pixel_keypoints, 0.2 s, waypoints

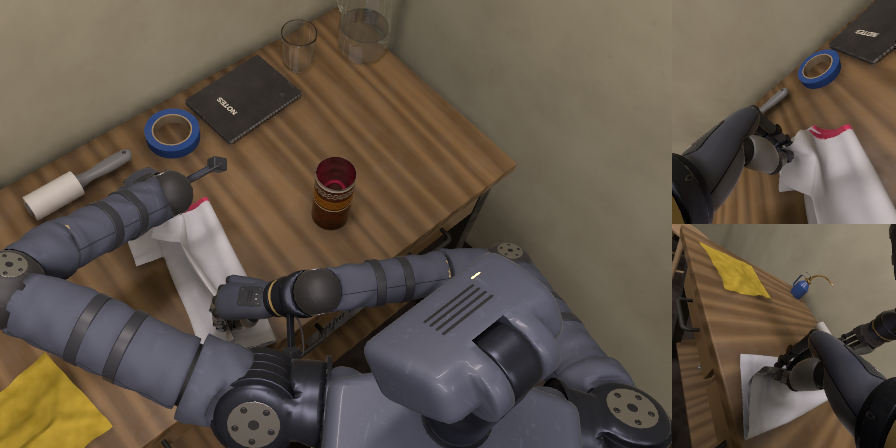R -185 172 1207, -29 41 86, -95 -24 -20, 0, tips 16 41 125, 23 54 126, 3 48 126, -13 47 122, -28 49 109. L -329 -29 1293, -9 50 86, 63 70 -34, 0, tips 14 -36 124, 22 -48 125, 4 -42 123, -13 -47 121, -28 -49 109. Camera 1200, 9 -51 -86

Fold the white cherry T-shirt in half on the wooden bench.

R400621504394655503383652503t502520492i498487495m501494497r500500500l500500500 L302434506315494506309483506t503484494i498510495m500500499r500500500l500500500
